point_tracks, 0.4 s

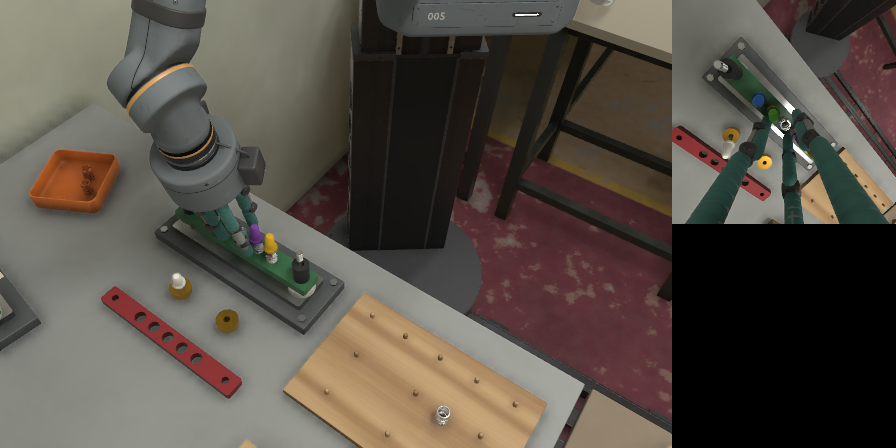R -135 12 849, 13 49 86, 58 -74 34, 37. Base. Camera 737, 0 -64 -77
0: (212.0, 184.7, 0.746)
1: (225.2, 247.3, 0.840)
2: (251.0, 216.8, 0.859)
base: (0.000, 0.000, 0.000)

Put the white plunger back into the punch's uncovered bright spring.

0: (209.4, 179.0, 0.736)
1: (223.0, 243.1, 0.829)
2: (249.2, 212.3, 0.848)
